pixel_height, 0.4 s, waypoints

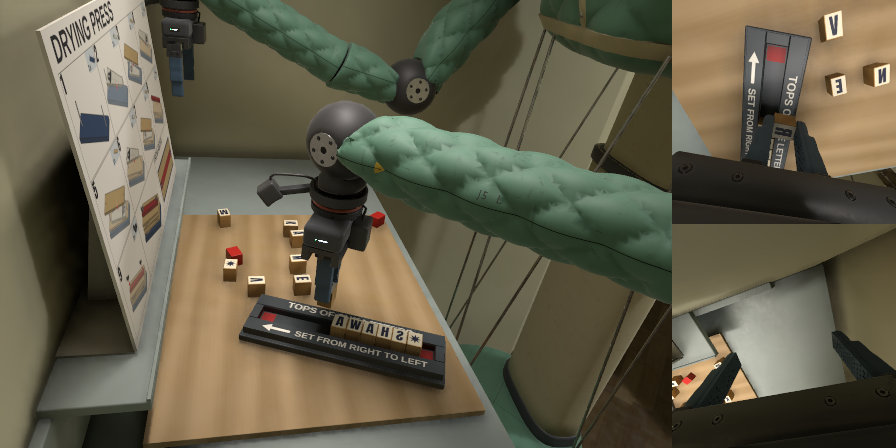R -276 272 958, 0 100 0, -9 0 100, 110. L 32 399 507, 0 100 1, 28 -1 96, 25. Camera 487, 6 51 86, 99 -11 0

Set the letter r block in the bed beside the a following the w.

R183080214500500500500 L323296084499493500476
